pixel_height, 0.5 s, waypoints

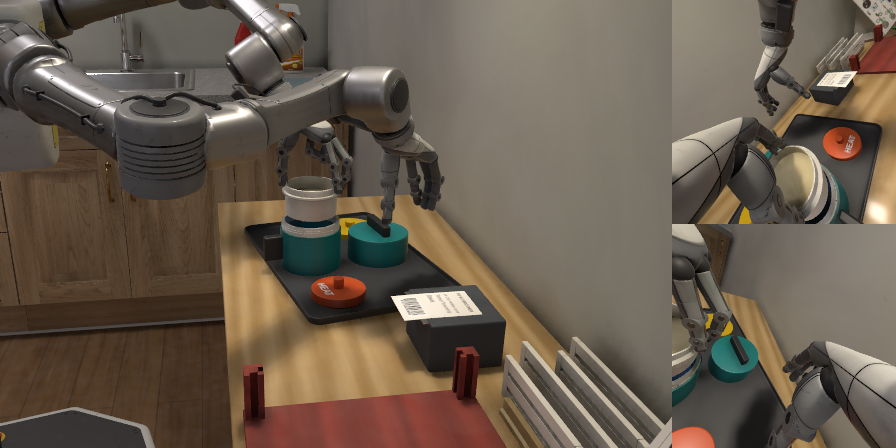R 118 384 1110, 0 100 0, 62 0 78, 96, tips 9 -7 134, 24 109 136, 5 101 136, -13 93 133. L -42 372 1205, 0 100 0, -98 0 19, 87, tips 10 -1 134, 26 -104 137, 7 -104 135, -11 -46 60. Camera 541, 0 35 94, 100 -1 0

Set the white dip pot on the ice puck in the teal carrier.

R402205157500500500495t501506500i502496500m501500500r502507498 L309184161500500500485t498482500i500505501m500512500r500501500
